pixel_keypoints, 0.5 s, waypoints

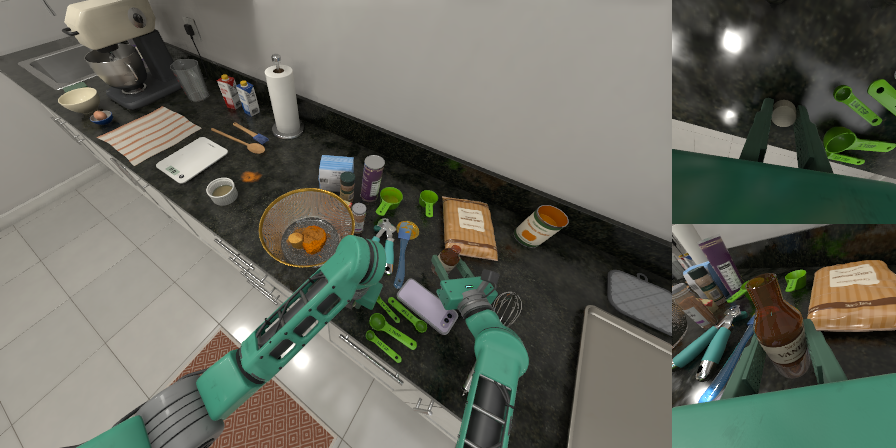R 291 89 654, -11 -64 76, 99 -8 7, 46. L 42 204 638, 0 57 82, 88 39 -27, 27. Base. Head 35 55. Camera 643, 0 -57 -82

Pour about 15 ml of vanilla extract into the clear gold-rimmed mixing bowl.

R641592416604534428625531427 L520574413520606432512601421
